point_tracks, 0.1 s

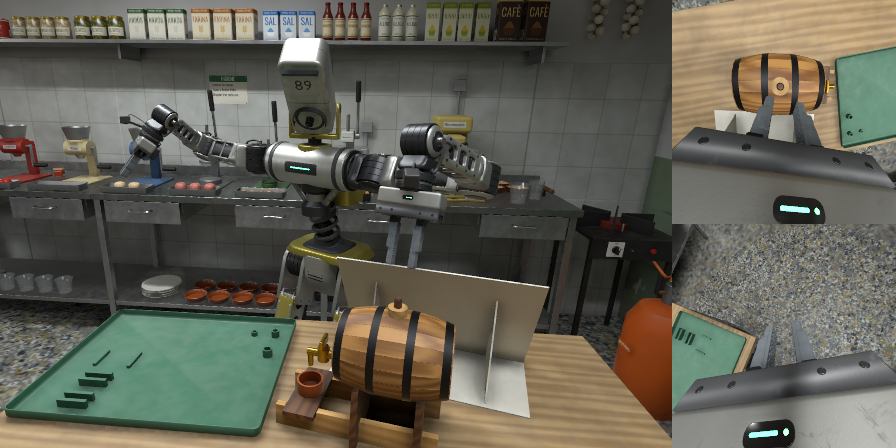R -644 -159 1299, -56 83 -5, -46 -27 84, 23. L 114 62 740, -17 99 0, -88 -15 45, 29. Base. Camera 1403, 2 -96 -29
0: (147.2, 139.1, 1.305)
1: (124.6, 172.3, 1.281)
2: (123.9, 170.0, 1.317)
10: (412.2, 190.6, 0.740)
11: (387.6, 255.9, 0.751)
12: (414.1, 261.2, 0.729)
base: (0.000, 0.000, 0.000)

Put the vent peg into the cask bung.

0: (147.3, 139.1, 1.305)
1: (124.6, 172.3, 1.281)
2: (124.0, 170.0, 1.318)
10: (409.6, 178.3, 0.769)
11: (378.0, 240.0, 0.787)
12: (419.8, 247.6, 0.751)
